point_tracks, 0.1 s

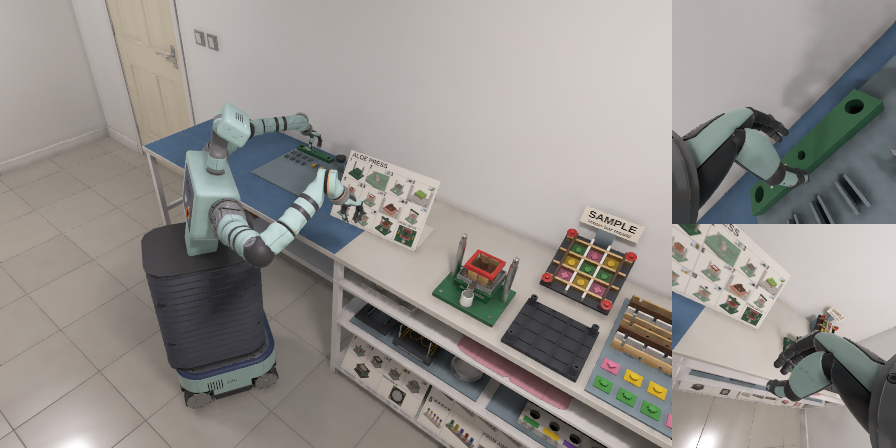R 50 -14 1547, -3 80 60, 91 -23 35, 17, tips 13 24 105, 20 54 105, 5 54 105. L -111 -405 2475, -3 80 60, -63 45 -63, 54, tips 13 -6 104, 18 -73 106, 3 -72 105. Base. Camera 1240, 3 -79 -61
0: (352.1, 188.1, 1.475)
1: (345.0, 220.0, 1.541)
2: (355.2, 217.4, 1.554)
3: (0.013, 0.024, 0.105)
4: (0.020, 0.054, 0.105)
5: (0.005, 0.054, 0.105)
10: (314.2, 125.4, 2.402)
11: (309.4, 148.8, 2.451)
12: (318.6, 144.0, 2.498)
13: (0.013, -0.006, 0.104)
14: (0.018, -0.073, 0.106)
15: (0.003, -0.072, 0.105)
base: (0.000, 0.000, 0.000)

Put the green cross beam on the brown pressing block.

10: (314.3, 125.5, 2.401)
11: (309.5, 148.9, 2.451)
12: (318.7, 144.0, 2.498)
